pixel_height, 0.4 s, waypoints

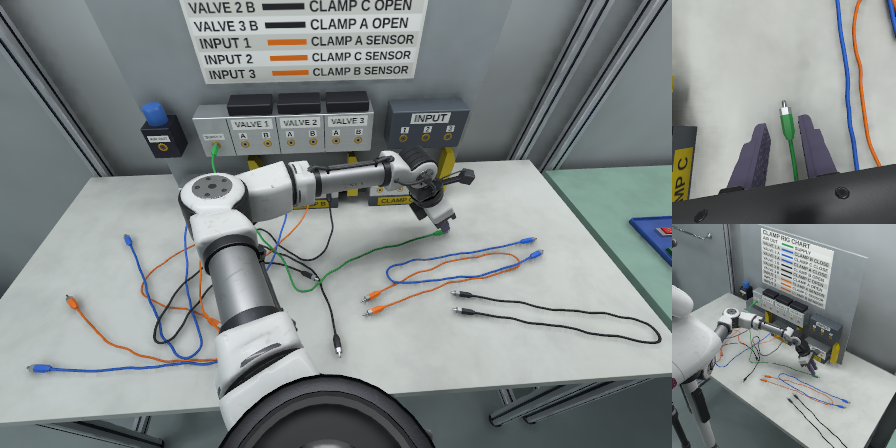R 257 549 502, 47 87 16, 32 0 -95, 28. Base. Head -4 48. Camera 599, 0 74 67, 100 0 0

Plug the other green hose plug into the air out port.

R440229016500504500500 B500500500
